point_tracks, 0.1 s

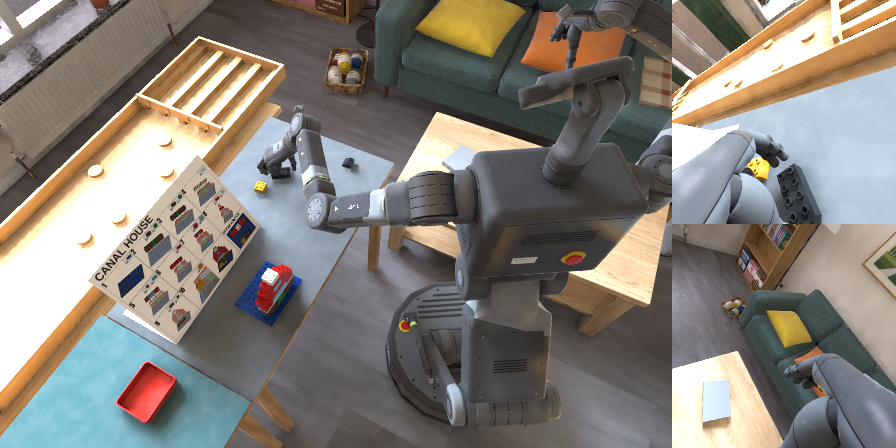R 578 -441 1172, 4 53 85, -5 -85 53, 96, tips 15 -12 123, 21 106 124, 4 106 125, -13 107 122, -28 104 102. L -185 -181 1505, 4 53 85, 100 -9 0, 76, tips 15 -1 124, 23 -92 126, 6 -92 125, -10 -40 66, -22 -39 59. Base. Camera 1207, -4 -53 -85
0: (580.7, 7.0, 1.070)
1: (568.5, 65.6, 1.142)
2: (554.2, 36.2, 1.203)
3: (0.015, -0.012, 0.123)
4: (0.021, 0.106, 0.124)
5: (0.004, 0.106, 0.125)
6: (-0.013, 0.107, 0.122)
7: (-0.028, 0.104, 0.102)
10: (272.8, 143.1, 1.403)
11: (293.2, 166.5, 1.505)
12: (264.2, 169.2, 1.505)
13: (0.015, -0.001, 0.124)
14: (0.023, -0.092, 0.126)
15: (0.006, -0.092, 0.125)
16: (-0.010, -0.040, 0.066)
17: (-0.022, -0.039, 0.059)
base: (0.000, 0.000, 0.000)

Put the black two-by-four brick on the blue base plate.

0: (580.7, 7.0, 1.071)
1: (568.5, 65.6, 1.142)
2: (554.2, 36.2, 1.203)
10: (273.1, 144.8, 1.409)
11: (293.2, 168.0, 1.511)
12: (264.4, 170.7, 1.511)
13: (0.015, -0.002, 0.124)
17: (-0.021, -0.039, 0.059)
